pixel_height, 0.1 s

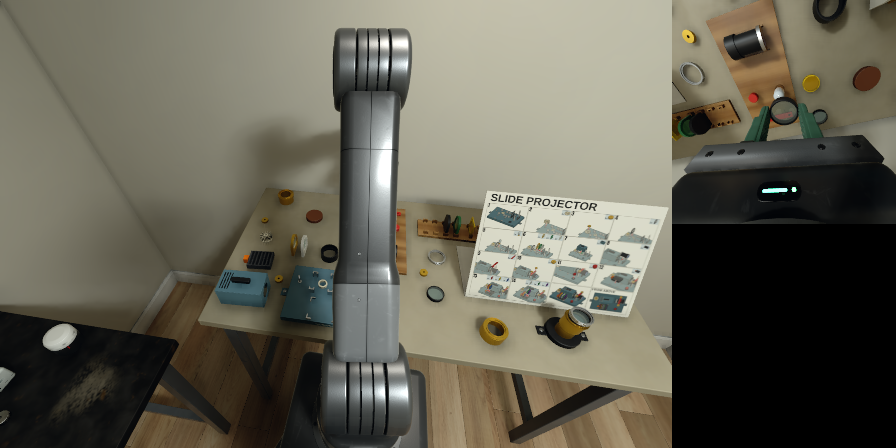R 117 588 719, 1 100 0, -95 1 32, 40. Base. Camera 751, 0 70 71, 100 0 0

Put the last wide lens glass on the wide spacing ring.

R388199170500500500461 B500500500
